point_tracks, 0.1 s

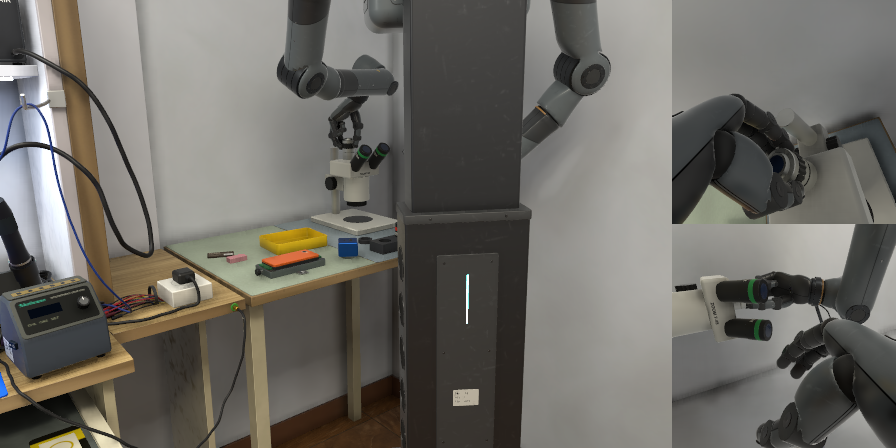R 229 -160 1517, 20 15 97, -62 -74 24, 60, tips 16 8 124, 27 85 125, 6 85 125, -13 40 66. L 38 -238 1680, 13 97 18, 81 0 -59, 29, tips 17 -25 123, 26 -71 124, 6 -70 124, -13 -41 59. Base. Camera 1178, -2 -97 -24
0: (418.0, 150.8, 1.401)
1: (430.7, 173.8, 1.508)
2: (410.9, 152.2, 1.527)
3: (0.016, 0.008, 0.124)
4: (0.027, 0.085, 0.125)
5: (0.006, 0.085, 0.125)
6: (-0.013, 0.040, 0.066)
10: (342.7, 101.2, 1.658)
11: (354.6, 141.7, 1.665)
12: (341.1, 143.0, 1.694)
13: (0.017, -0.025, 0.123)
14: (0.026, -0.071, 0.124)
15: (0.006, -0.070, 0.124)
16: (-0.013, -0.041, 0.059)
base: (0.000, 0.000, 0.000)

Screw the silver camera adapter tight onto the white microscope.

0: (417.9, 150.8, 1.402)
1: (430.6, 173.8, 1.508)
2: (410.8, 152.2, 1.527)
3: (0.017, 0.008, 0.124)
10: (344.1, 101.2, 1.663)
11: (350.5, 142.3, 1.665)
12: (345.0, 142.7, 1.695)
13: (0.018, -0.040, 0.120)
14: (0.025, -0.064, 0.123)
15: (0.006, -0.063, 0.122)
16: (-0.013, -0.041, 0.058)
